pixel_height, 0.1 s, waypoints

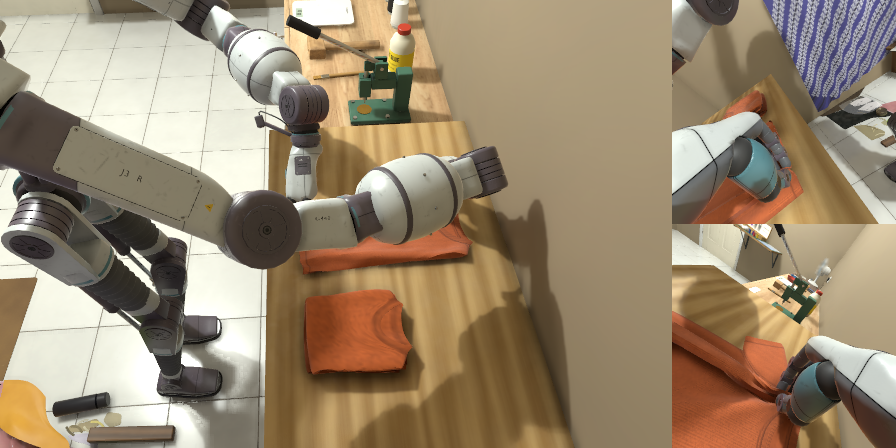R 241 902 751, 0 100 0, -8 0 100, 1, tips 22 50 150, 30 71 153, 6 72 153. L -80 903 715, 1 100 -1, -7 1 100, 0, tips 22 -52 149, 29 -72 152, 6 -72 152. Base. Camera 922, 0 80 60, 100 0 0

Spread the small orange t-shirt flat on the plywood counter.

R436202015499500500499t500501501i500498500m500498499 L301214015500499500500t501498501i500504500m500500501 B500500500
